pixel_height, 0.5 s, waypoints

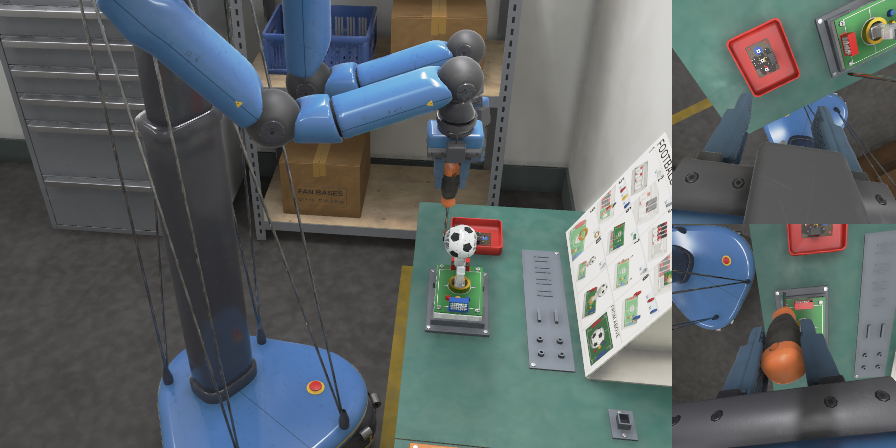R 189 800 1201, 0 99 15, 100 1 -6, 33. L 243 849 1345, 5 97 -26, -67 -16 -72, 61. Base. Camera 1045, -2 60 80, 100 3 0

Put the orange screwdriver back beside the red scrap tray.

R461168261559486501467 L461141263478552477490 B500500500
